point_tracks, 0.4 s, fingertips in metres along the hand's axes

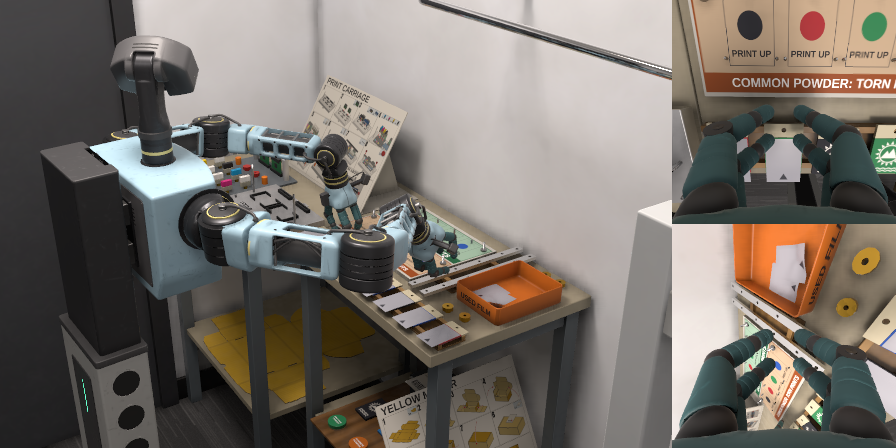R 233 77 1936, 47 43 77, -48 86 -19, 21, tips 18 -18 131, 19 19 131, -19 18 131, -19 -18 131. L 25 15 2202, 17 84 51, 51 37 -78, 19, tips 19 18 131, 19 -18 131, -19 -18 131, -19 18 131. Base. Camera 1018, -2 -90 -44
0: (419.6, 234.9, 1.843)
1: (445.5, 250.0, 1.939)
2: (437.0, 266.1, 1.932)
3 thumb: (0.018, -0.018, 0.131)
4 index: (0.019, 0.019, 0.131)
5 middle: (-0.019, 0.018, 0.131)
6 ring: (-0.019, -0.018, 0.131)
10: (337.0, 187.3, 2.141)
11: (349.1, 231.8, 2.187)
12: (340.9, 225.9, 2.217)
13 thumb: (0.019, 0.018, 0.131)
14 index: (0.019, -0.018, 0.131)
15 middle: (-0.019, -0.018, 0.131)
16 ring: (-0.019, 0.018, 0.131)
base: (0.000, 0.000, 0.000)

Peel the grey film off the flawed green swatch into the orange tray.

0: (359.9, 225.2, 1.906)
1: (384.9, 242.0, 2.005)
2: (376.6, 257.4, 1.994)
3 thumb: (0.018, -0.019, 0.131)
4 index: (0.019, 0.018, 0.131)
5 middle: (-0.019, 0.017, 0.131)
10: (337.1, 187.3, 2.142)
11: (349.2, 231.8, 2.188)
12: (341.1, 225.9, 2.218)
15 middle: (-0.019, -0.019, 0.131)
16 ring: (-0.019, 0.019, 0.131)
